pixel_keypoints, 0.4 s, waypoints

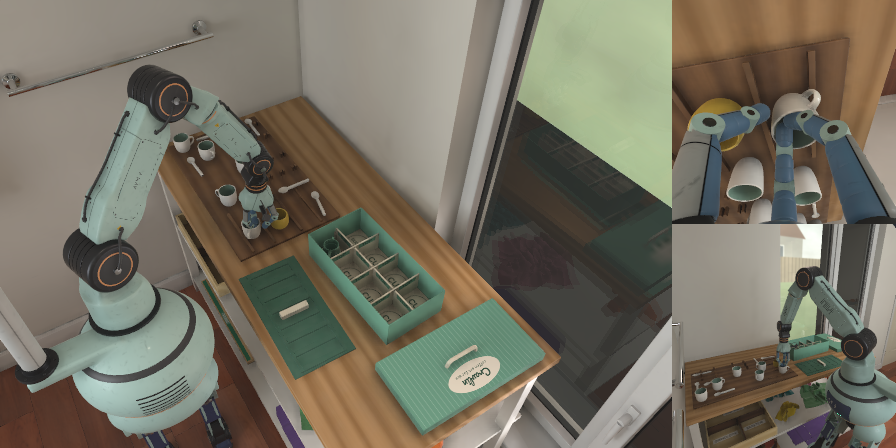R -233 -3 1654, -10 67 74, -99 -15 0, 11, tips 0 -25 146, 6 5 147, -7 4 146. Base. Camera 1274, 0 -68 -73

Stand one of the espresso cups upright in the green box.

R420455501424498501417497500t500505500i497497500m503498500 B500500500
